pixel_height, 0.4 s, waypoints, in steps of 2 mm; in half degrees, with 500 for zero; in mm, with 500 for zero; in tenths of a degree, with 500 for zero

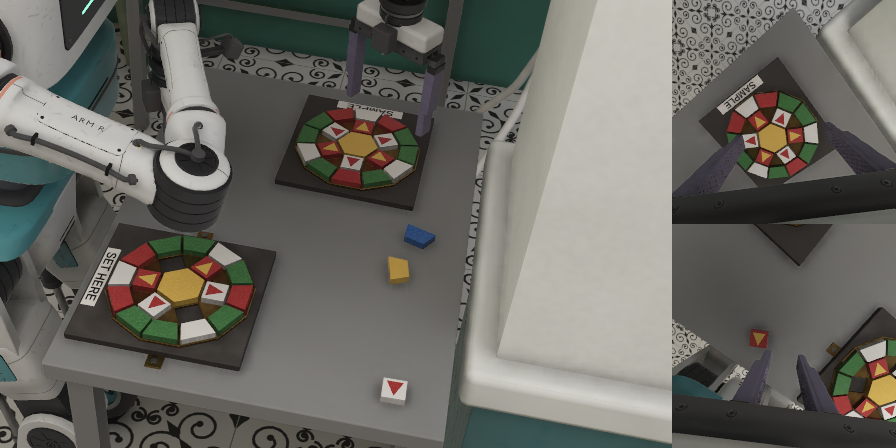R -157 990 1171, -1 100 -1, 34 -1 -94, 41. L 155 948 1305, 0 100 1, 76 0 -65, 128. Base. Camera 1896, 5 68 73, 100 -8 0

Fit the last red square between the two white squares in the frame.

R181157444501499500500 L387106474499500500500 B500500500
